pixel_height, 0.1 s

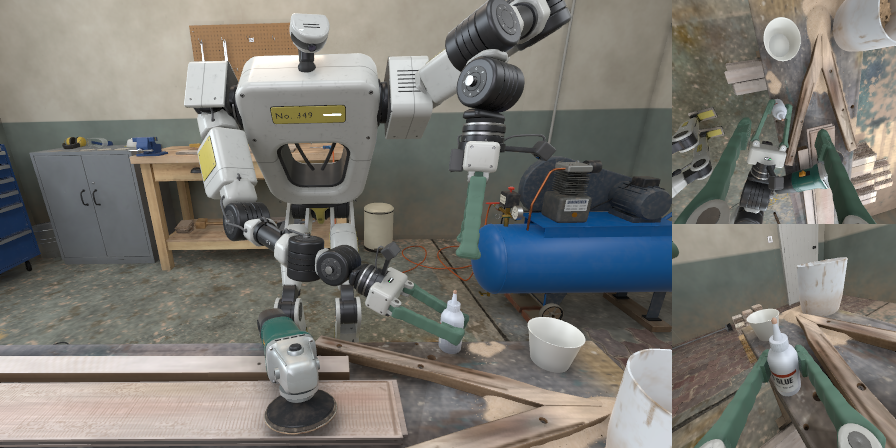R 208 382 523, 84 29 -47, -49 0 -87, 32. L 217 223 535, -9 98 -15, -33 -17 -93, 100. Camera 431, -1 33 94, 100 2 0

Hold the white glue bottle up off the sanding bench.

R457317069500497501488 L467241208499523497500
